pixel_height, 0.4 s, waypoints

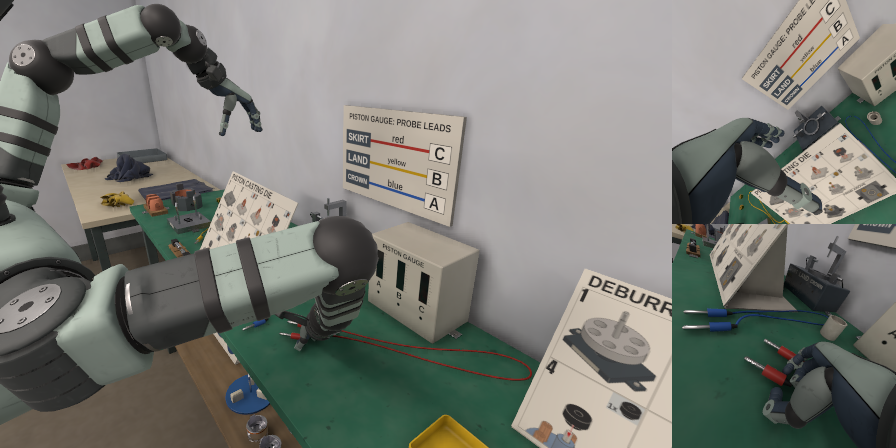R -80 571 689, -45 89 11, 26 1 97, 12, tips 14 22 90, 14 57 91, 5 37 63, -9 34 56. L -223 119 885, 0 100 0, -68 0 -74, 81, tips 13 10 103, 18 -89 104, 3 -89 105, -11 -90 102. Base. Camera 570, 0 38 93, 100 0 0

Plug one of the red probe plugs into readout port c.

R299340000500500500496t500504500i500496500m500500500r500500500 L240129450
